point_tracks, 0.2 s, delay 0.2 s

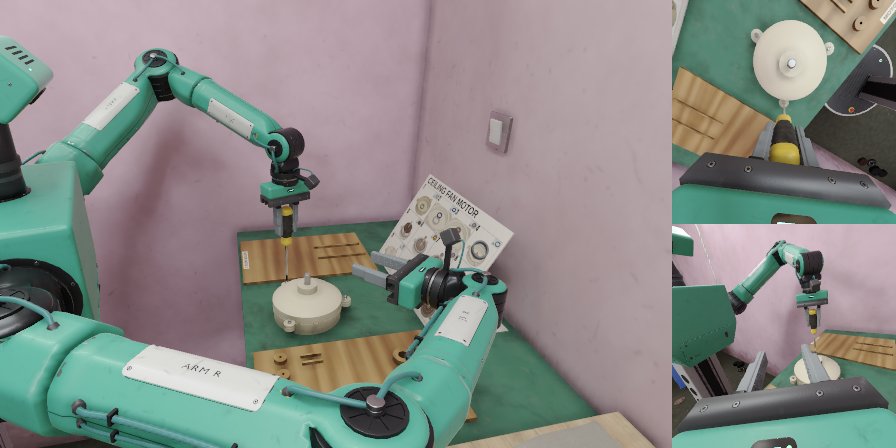R 59 73 792, -80 -23 56, 60 -32 73, 50. L -123 11 1070, -3 91 41, -80 22 -56, 29. Base. Camera 651, 2 -91 -41
0: (427.7, 283.7, 0.725)
1: (356.5, 270.8, 0.766)
2: (377.7, 256.0, 0.818)
10: (284.4, 181.0, 1.022)
11: (276.3, 229.6, 1.057)
12: (293.5, 225.2, 1.084)
base: (0.000, 0.000, 0.000)

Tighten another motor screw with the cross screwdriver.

10: (283.8, 184.5, 1.026)
11: (277.6, 232.3, 1.064)
12: (291.2, 228.7, 1.085)
